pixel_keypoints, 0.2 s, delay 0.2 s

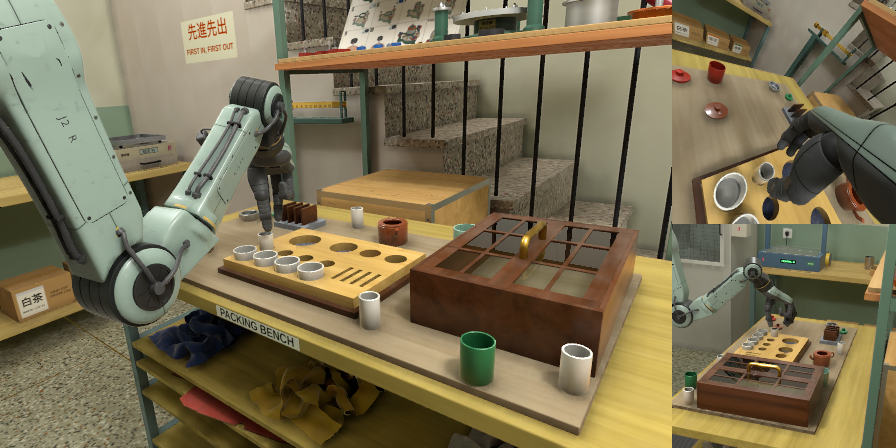R -134 -14 924, 5 96 29, 2 -29 96, 48, tips 19 22 149, 31 90 150, 8 90 150, -13 50 76. Base. Camera 351, -5 -96 -29

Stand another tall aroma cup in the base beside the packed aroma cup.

R459385562460476559468463560t500500500i500500500m500500500r500499503 B500500500
